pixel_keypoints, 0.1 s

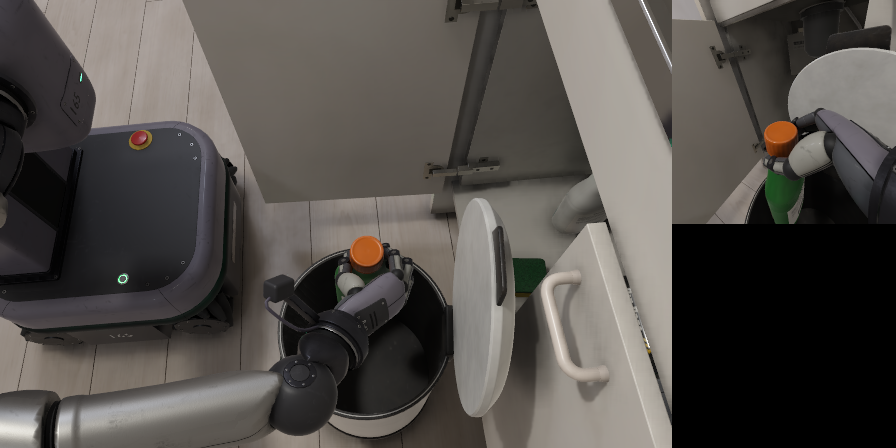R 36 36 624, -13 -49 86, 98 -22 2, 25, tips 13 20 104, 17 55 105, 3 61 105, -10 66 102. Camera 1081, -8 -44 -89

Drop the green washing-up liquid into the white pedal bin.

R548678587516595580539587580t501528489i500484494m500491497r500496499
